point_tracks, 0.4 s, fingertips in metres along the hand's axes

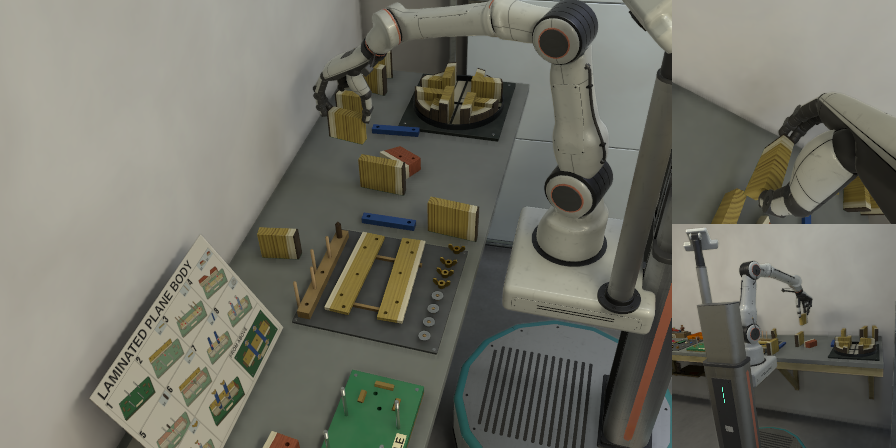R 25 -288 1894, 9 72 69, -88 -26 39, 92, tips 22 10 176, 34 124 178, 9 122 178, -14 60 80, -31 59 72. Base. Camera 2164, -9 -73 -68
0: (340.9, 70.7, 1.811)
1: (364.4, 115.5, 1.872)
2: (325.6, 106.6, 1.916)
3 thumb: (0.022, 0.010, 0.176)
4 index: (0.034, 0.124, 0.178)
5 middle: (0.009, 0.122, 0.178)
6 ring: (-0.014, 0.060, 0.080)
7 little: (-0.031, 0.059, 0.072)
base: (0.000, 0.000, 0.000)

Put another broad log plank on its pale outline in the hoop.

0: (338.9, 70.5, 1.824)
1: (359.8, 114.6, 1.886)
2: (326.4, 107.1, 1.924)
3 thumb: (0.022, 0.026, 0.177)
4 index: (0.033, 0.115, 0.178)
5 middle: (0.009, 0.113, 0.176)
6 ring: (-0.014, 0.061, 0.080)
7 little: (-0.030, 0.059, 0.072)
base: (0.023, -0.022, -0.002)
